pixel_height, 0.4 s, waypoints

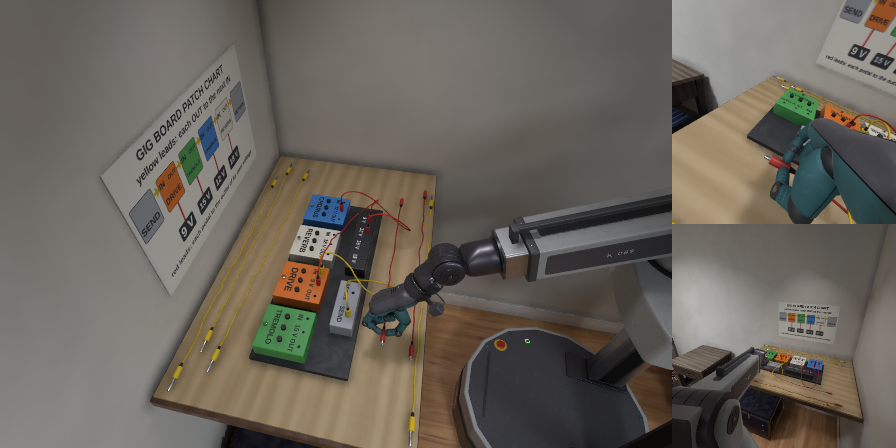R 98 819 428, -4 94 -33, -98 3 19, 0, tips 18 38 103, 19 59 103, 7 33 70, -8 28 64, -17 31 56. Base. Camera 902, -1 72 69, 100 1 0

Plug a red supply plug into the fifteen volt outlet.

R387314182493502491500t501511493i501490494m500500500r500500500l501500501 B500500500
